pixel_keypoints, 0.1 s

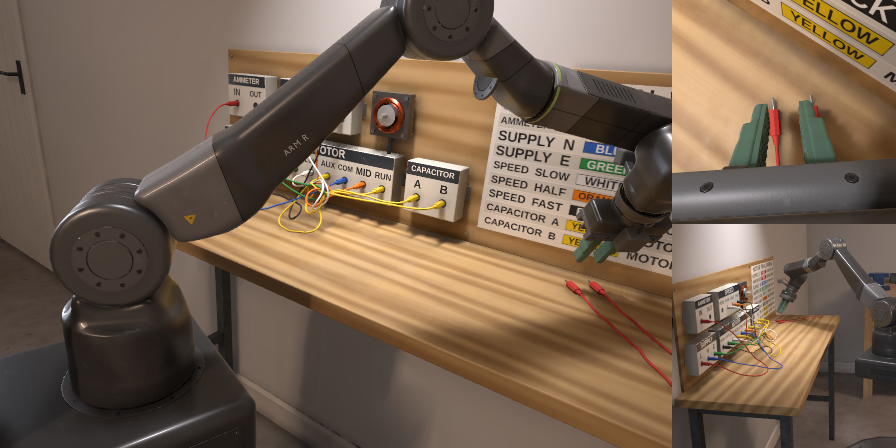R 424 50 788, -6 57 82, 100 4 5, 23. Base. Camera 1187, 5 -94 -34

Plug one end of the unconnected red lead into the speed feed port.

R816501489758562489783563491 B500500500
